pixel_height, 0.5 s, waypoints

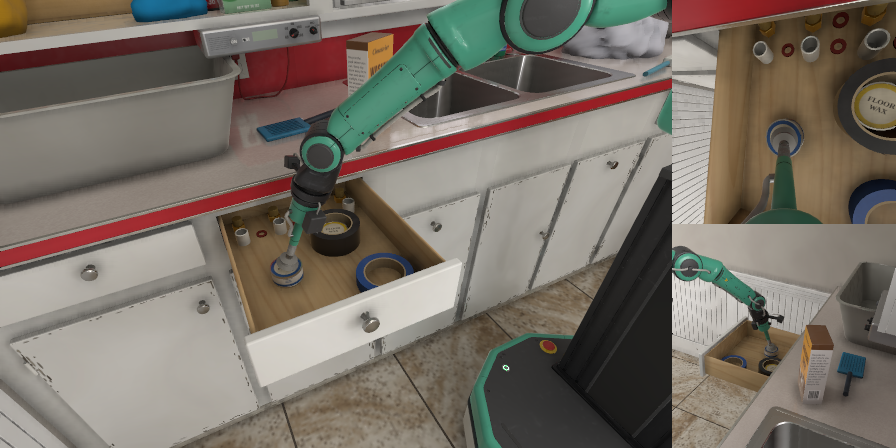R -129 495 540, -35 93 5, 80 27 53, 40. Camera 529, -4 60 80, 100 6 0

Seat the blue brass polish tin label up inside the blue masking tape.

R286267021500500501460
